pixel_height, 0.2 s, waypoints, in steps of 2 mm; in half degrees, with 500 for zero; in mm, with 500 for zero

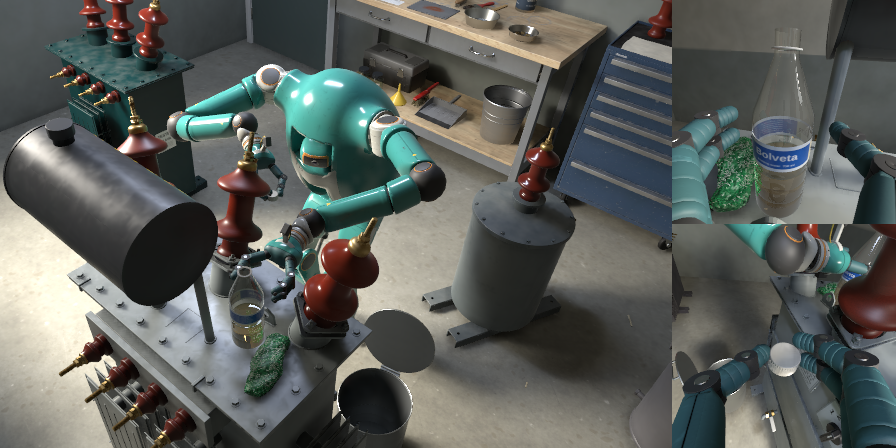R -115 943 1219, 40 37 -84, -82 -27 -51, 23, tips 0 -21 146, 12 16 146, -12 21 147. L -119 906 847, -47 1 -88, -88 0 47, 88, tips 0 53 146, 12 -52 147, -12 -52 146. Camera 1996, 4 65 76, 100 -6 0

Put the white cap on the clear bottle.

R272191527500500500485t500503499i500500500m500495499 L252293536500500500501t500500500i500499500m500500500
